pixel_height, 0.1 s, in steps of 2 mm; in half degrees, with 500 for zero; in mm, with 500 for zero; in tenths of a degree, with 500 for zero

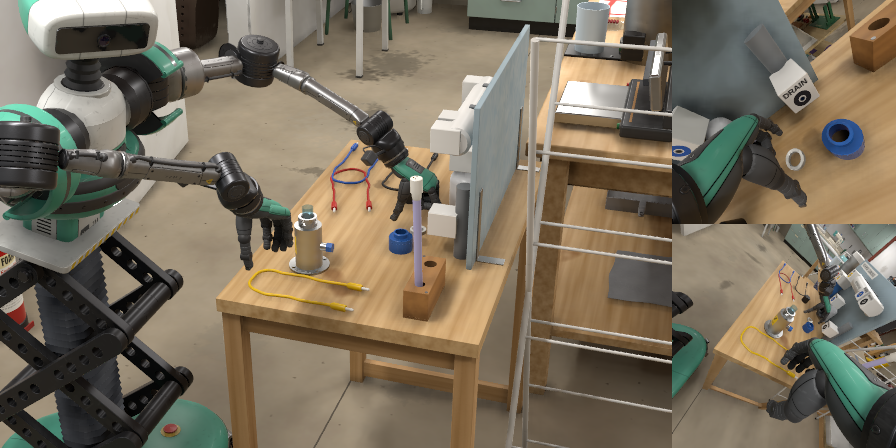R -151 841 1504, 0 100 -1, 44 1 90, 59, tips 15 10 124, 21 84 125, 4 84 125, -12 85 122, -27 84 111. L 164 969 1872, 0 100 -1, -94 1 33, 65, tips 15 9 124, 15 -99 125, 6 -44 74, -10 -40 66, -22 -39 59. Base. Camera 1760, -1 46 89, 100 2 0

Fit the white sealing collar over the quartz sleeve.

R258252459500500500499t500500500i500500500m500500500r500500500l499504499 L418219394500500500484t500489500i500515491m500500500r500500499l500500500 B500500500
